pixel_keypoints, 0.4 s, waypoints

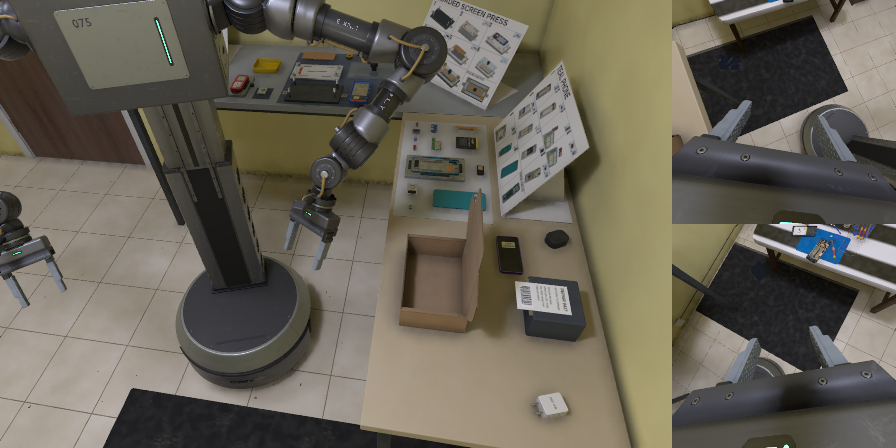R -659 158 1039, 33 91 23, -87 39 -29, 69. L -77 71 1074, -30 90 32, -72 -44 55, 87. Base. Camera 981, -5 -68 -73

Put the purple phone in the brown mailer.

R184531500230590500189616500 L482473502452528501483560501 B562505600
